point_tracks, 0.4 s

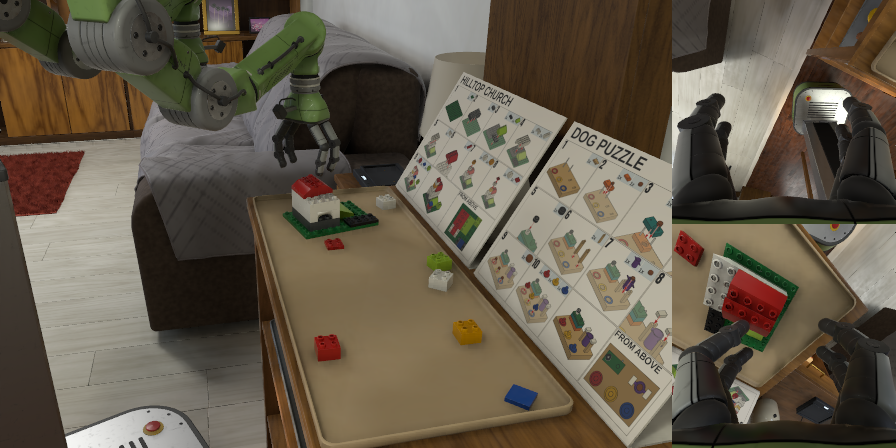R -61 -126 1291, 0 92 40, -82 -23 52, 76, tips 19 -46 146, 18 46 146, -18 48 146, -18 -48 147. L -333 -281 1454, 0 91 41, 56 34 -75, 126, tips 18 74 147, 18 -74 147, -18 -74 147, -18 74 147. Base. Camera 523, 0 -91 -41
0: (304.3, 104.5, 1.244)
1: (324.2, 166.3, 1.267)
2: (287.1, 158.1, 1.316)
3: (0.019, -0.046, 0.146)
4: (0.018, 0.046, 0.146)
5: (-0.018, 0.048, 0.146)
6: (-0.018, -0.048, 0.147)
10: (187.2, 49.3, 1.405)
11: (204.9, 108.4, 1.399)
12: (180.4, 96.5, 1.509)
13: (0.018, 0.074, 0.147)
14: (0.018, -0.074, 0.147)
15: (-0.018, -0.074, 0.147)
16: (-0.018, 0.074, 0.147)
base: (0.000, 0.000, 0.000)

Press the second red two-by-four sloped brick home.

0: (303.7, 115.7, 1.255)
1: (323.7, 176.7, 1.278)
2: (286.8, 168.1, 1.328)
6: (-0.018, -0.047, 0.147)
10: (187.3, 49.3, 1.405)
11: (205.0, 108.4, 1.399)
12: (180.4, 96.5, 1.509)
